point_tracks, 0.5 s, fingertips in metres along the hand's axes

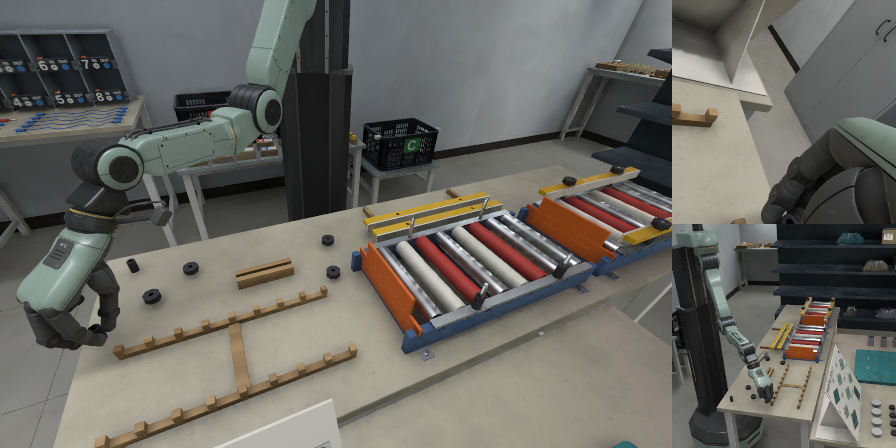R -380 169 481, -4 83 56, -38 50 -78, 6, tips 19 43 149, 31 65 150, 8 71 150, -13 49 71. Base. Camera 487, 2 -81 -59
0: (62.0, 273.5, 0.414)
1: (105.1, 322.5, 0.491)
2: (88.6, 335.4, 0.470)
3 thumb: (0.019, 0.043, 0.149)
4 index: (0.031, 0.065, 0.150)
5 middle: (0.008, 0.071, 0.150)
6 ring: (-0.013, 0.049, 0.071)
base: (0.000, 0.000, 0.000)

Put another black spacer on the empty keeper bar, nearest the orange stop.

0: (147.7, 227.9, 0.435)
1: (174.3, 282.8, 0.510)
2: (165.1, 291.0, 0.494)
3 thumb: (0.020, 0.055, 0.145)
4 index: (0.029, 0.058, 0.147)
5 middle: (0.007, 0.064, 0.147)
6 ring: (-0.013, 0.052, 0.068)
